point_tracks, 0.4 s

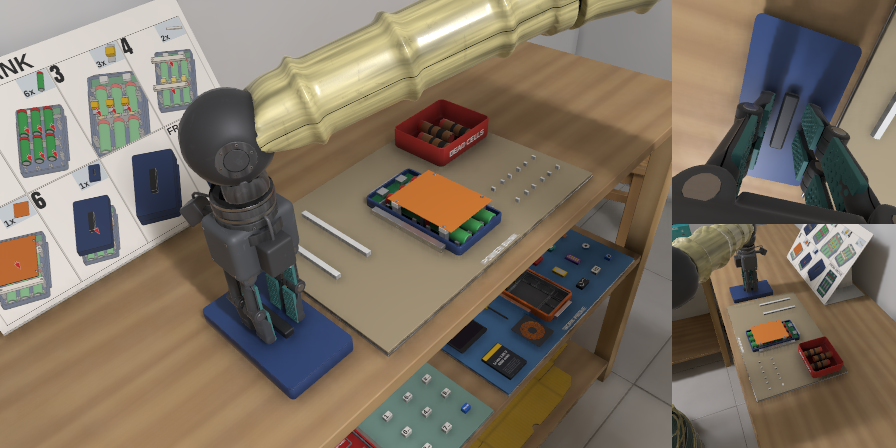R -74 97 697, 10 76 64, 72 -50 48, 30. Camera 556, -9 -76 -64
0: (250.3, 229.1, 0.620)
1: (252.7, 321.4, 0.685)
2: (286.7, 296.4, 0.709)

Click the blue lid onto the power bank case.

0: (250.6, 231.2, 0.622)
1: (252.9, 322.9, 0.687)
2: (286.9, 298.1, 0.711)
